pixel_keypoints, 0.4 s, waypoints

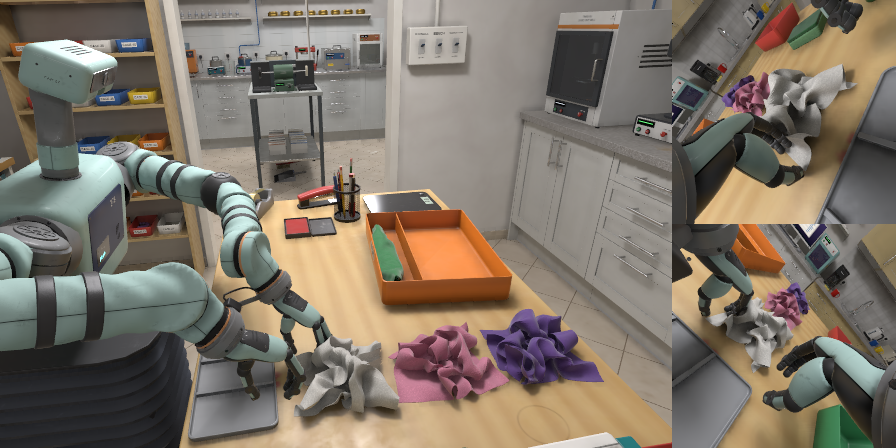R -90 231 612, 3 91 42, 98 -10 16, 32, tips 13 17 105, 18 62 106, 3 61 105. L -55 223 772, 0 91 42, -98 -8 18, 28, tips 13 -19 105, 18 -59 105, 3 -60 105. Base. Camera 1448, -3 -91 -41

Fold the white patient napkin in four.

R426640500414750499454740501t500500500i500500500m500500500 L465608495457689498480697493t500500500i500500500m500500500
